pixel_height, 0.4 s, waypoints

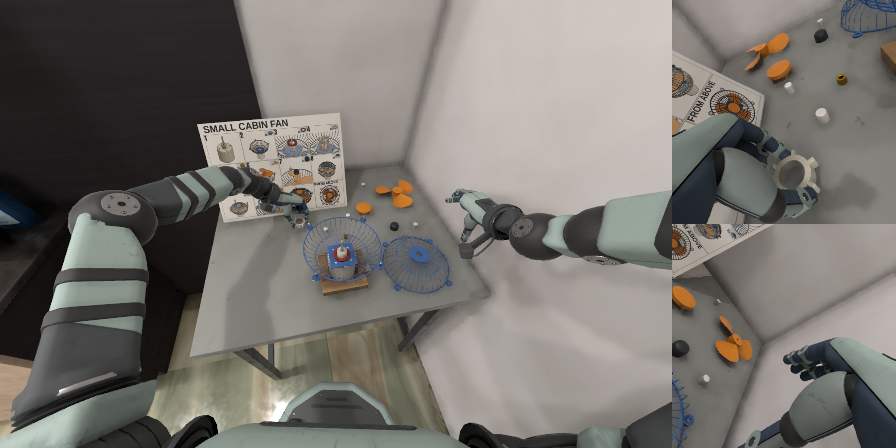R 288 390 362, 7 92 39, -15 -37 92, 81, tips 13 -10 103, 18 89 104, 3 89 105, -11 90 102. L -114 527 475, 19 95 -25, -79 -1 -61, 19, tips 13 -17 104, 13 -59 105, 5 -38 53, -8 -35 48. Base. Camera 560, 0 75 66, 100 0 0

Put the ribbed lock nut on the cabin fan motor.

R457217170 L314208103500476500485t502483496i501517495m500500500r500499499
